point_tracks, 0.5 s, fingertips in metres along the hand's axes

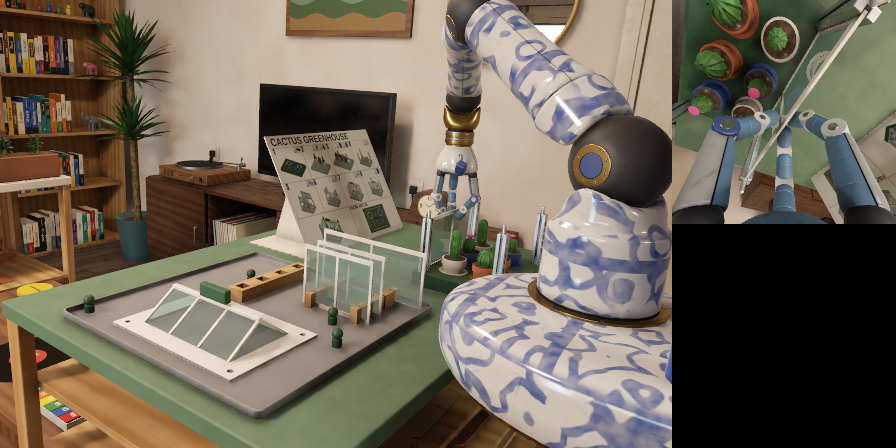R 254 -24 1246, -4 96 27, -80 -19 57, 10, tips 0 -16 145, 10 7 146, -10 7 145. Base. Camera 410, 6 -97 -25
0: (456.6, 157.3, 1.214)
1: (457.6, 213.2, 1.237)
2: (444.8, 210.7, 1.255)
3 thumb: (0.000, -0.016, 0.145)
4 index: (0.010, 0.007, 0.146)
5 middle: (-0.010, 0.007, 0.145)
base: (0.000, 0.000, 0.000)

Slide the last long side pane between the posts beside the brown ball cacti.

0: (452.8, 134.2, 1.184)
1: (455.3, 192.5, 1.202)
2: (439.1, 188.9, 1.230)
3 thumb: (0.000, -0.018, 0.146)
4 index: (0.016, 0.009, 0.147)
5 middle: (-0.016, 0.009, 0.147)
